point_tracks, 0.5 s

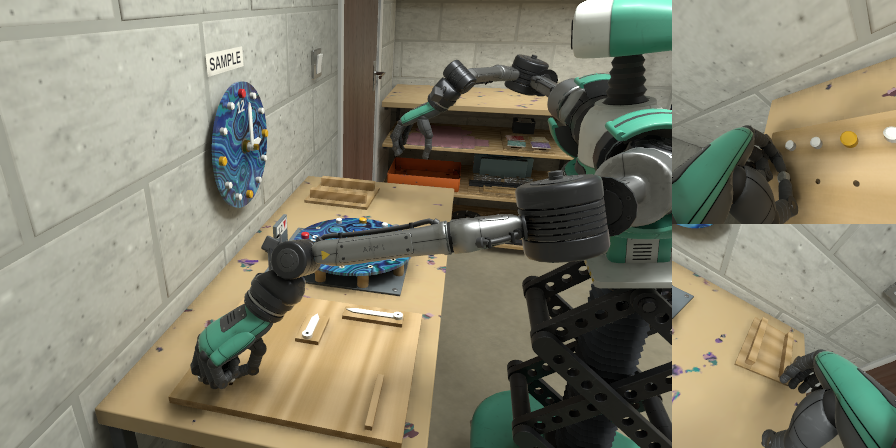R 197 -187 1295, 1 91 42, -87 -20 46, 60, tips 15 9 124, 21 84 126, 4 85 125, -12 85 121, -28 87 109. L -154 230 722, 1 91 41, 96 -12 25, 2, tips 18 -34 106, 19 -59 108, 6 -44 70, -10 -40 62, -21 -39 56. Base. Camera 528, 0 -91 -42
0: (413.2, 104.9, 1.245)
1: (425.3, 153.4, 1.277)
2: (396.4, 149.2, 1.313)
3: (0.015, 0.009, 0.124)
4: (0.021, 0.084, 0.126)
5: (0.004, 0.085, 0.125)
6: (-0.012, 0.085, 0.121)
7: (-0.028, 0.087, 0.109)
10: (220.9, 312.0, 0.672)
11: (237.0, 379.6, 0.725)
12: (221.6, 382.7, 0.719)
13: (0.018, -0.034, 0.106)
14: (0.019, -0.059, 0.108)
15: (0.006, -0.044, 0.070)
16: (-0.010, -0.040, 0.062)
17: (-0.021, -0.039, 0.056)
base: (0.000, 0.000, 0.000)

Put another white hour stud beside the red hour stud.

0: (413.2, 104.9, 1.245)
1: (425.3, 153.3, 1.277)
2: (396.5, 149.2, 1.313)
6: (-0.013, 0.085, 0.122)
7: (-0.027, 0.087, 0.109)
10: (239.0, 253.8, 0.713)
11: (252.2, 321.9, 0.765)
12: (239.0, 323.9, 0.761)
13: (0.018, -0.039, 0.104)
14: (0.019, -0.054, 0.106)
15: (0.006, -0.044, 0.064)
16: (-0.010, -0.040, 0.058)
17: (-0.021, -0.040, 0.053)
